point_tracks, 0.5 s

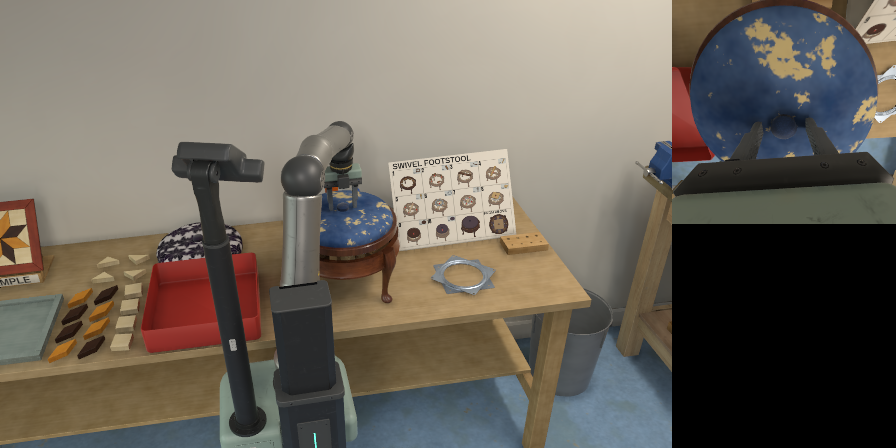R 20 -58 1849, 5 84 53, 99 -12 11, 60. Base. Camera 1224, -5 -84 -53
0: (340.2, 167.3, 1.785)
1: (328.6, 205.0, 1.845)
2: (355.1, 201.9, 1.853)
base: (0.000, 0.000, 0.000)

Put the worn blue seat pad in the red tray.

0: (340.1, 167.3, 1.785)
1: (334.3, 204.3, 1.846)
2: (349.3, 202.6, 1.851)
